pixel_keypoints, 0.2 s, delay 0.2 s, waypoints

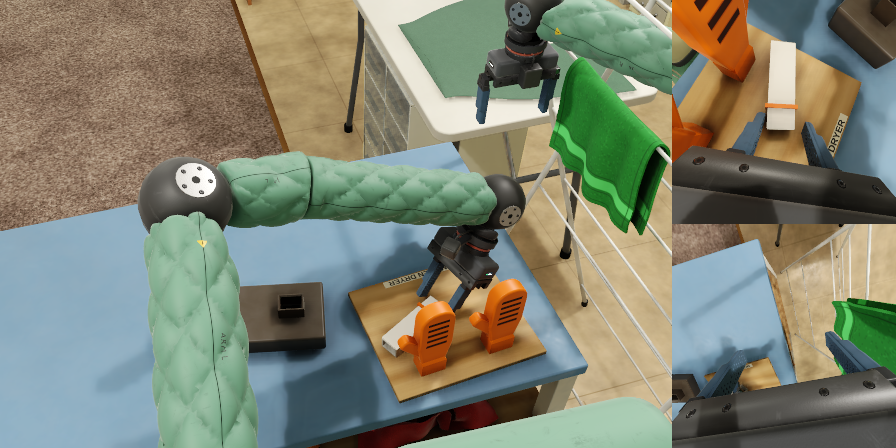R 317 -205 1287, 2 70 72, 97 -19 16, 110. L 170 133 1223, -41 81 43, -55 -59 59, 52. Camera 1010, -2 -69 -72

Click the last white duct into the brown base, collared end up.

R685243500641338500707320500 L626535501581605495612641499
